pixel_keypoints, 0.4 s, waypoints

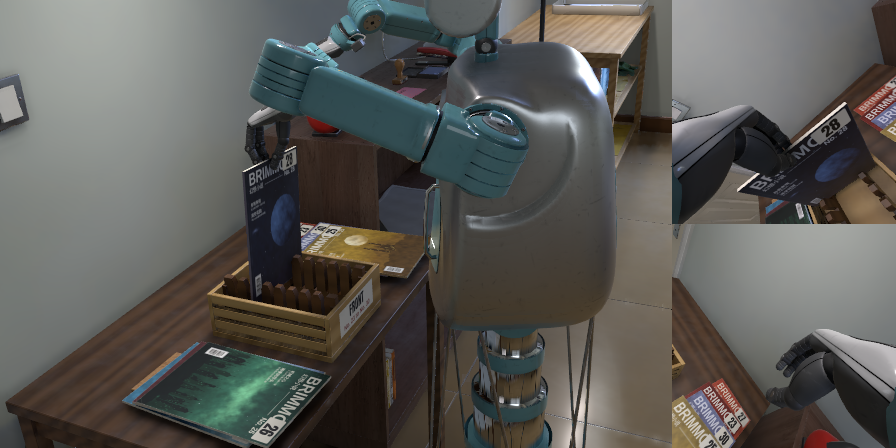R -60 -287 1739, -10 89 44, -98 -17 11, 30, tips 15 24 125, 21 69 126, 4 69 126. L -127 -120 1509, 0 92 38, 91 16 -39, 0, tips 14 -40 124, 21 -55 124, 4 -55 125. Base. Camera 842, -6 -91 -41

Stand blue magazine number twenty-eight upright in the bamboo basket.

R477228500484310500461305500t500500500i500500500m500500500 L430338494436427499429425498t499493498i500503499m500503499 B500500500
